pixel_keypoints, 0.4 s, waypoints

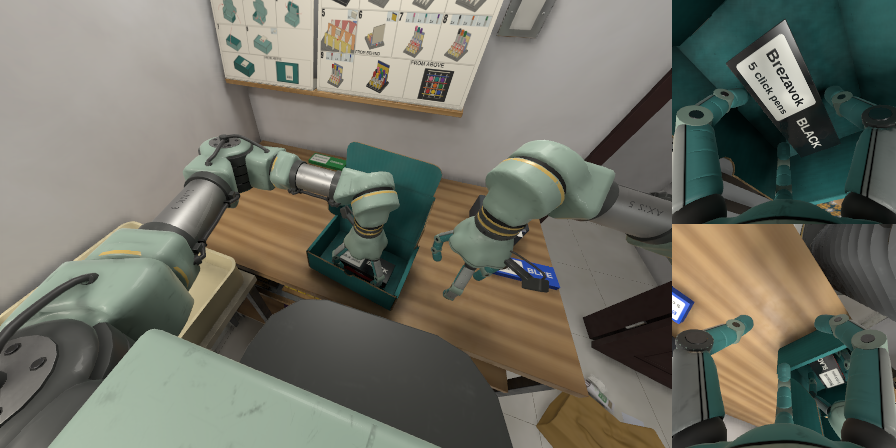R 243 102 456, 0 66 75, -100 -4 4, 78, tips 0 -47 147, 41 23 147, -40 24 147. L 65 106 571, 0 65 76, 52 -65 56, 94, tips 0 58 147, 46 -27 147, -46 -27 147. Base. Head 18 49. Camera 532, 0 -66 -75

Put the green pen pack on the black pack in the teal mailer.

R646519500643575500591571501t500500500i500501500m500500500 L530498426536522445513576430t500497500i502499500m498499500 B500500500
